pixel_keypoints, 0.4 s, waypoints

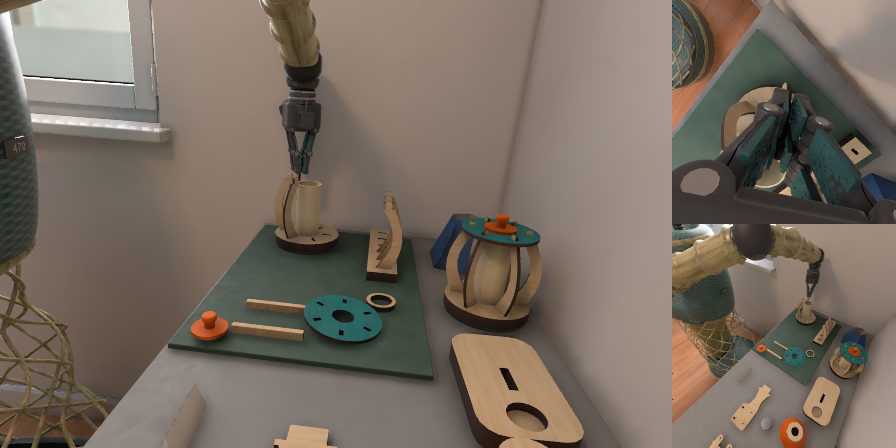R -87 -141 1035, -6 95 32, 93 -6 35, 5. Camera 389, 7 -94 -32

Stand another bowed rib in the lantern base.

R467340483461417485469417483
